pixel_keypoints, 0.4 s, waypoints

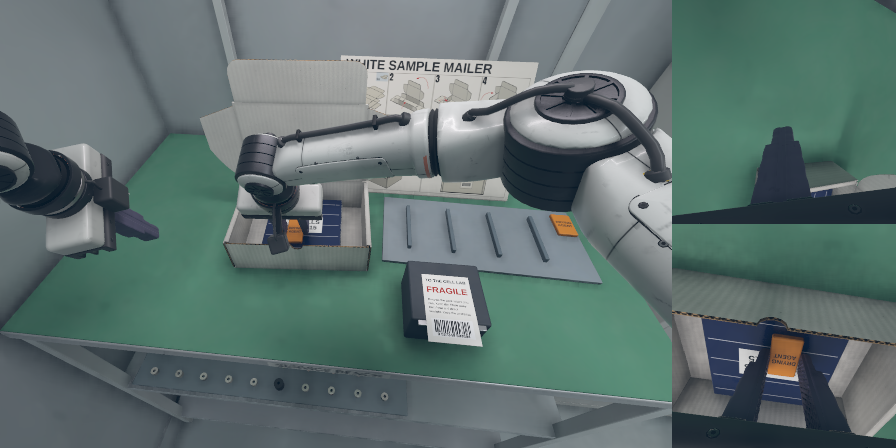R -84 7 620, 1 31 95, -100 -2 2, 33. L -313 14 505, -2 30 95, -26 -92 28, 0. Base. Head 0 48. Camera 1372, 0 -67 -74

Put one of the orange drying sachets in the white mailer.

R448473504476505503440504504 L260473502312503502313520502 B500500500
